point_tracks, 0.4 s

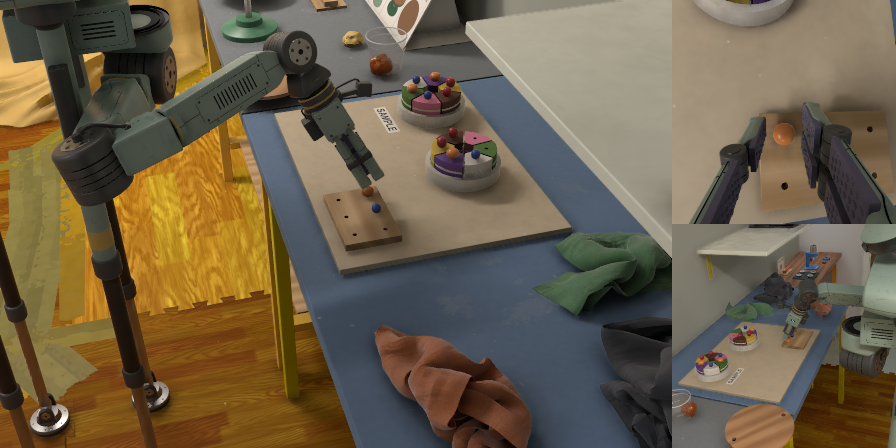R 51 -94 1556, 51 74 43, 19 39 -90, 30. Base. Camera 911, -3 -81 -59
0: (328.9, 113.6, 1.504)
1: (361.4, 163.9, 1.579)
2: (367.8, 173.8, 1.533)
base: (0.000, 0.000, 0.000)

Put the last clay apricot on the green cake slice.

0: (329.9, 127.0, 1.513)
1: (362.4, 176.0, 1.588)
2: (368.7, 186.4, 1.543)
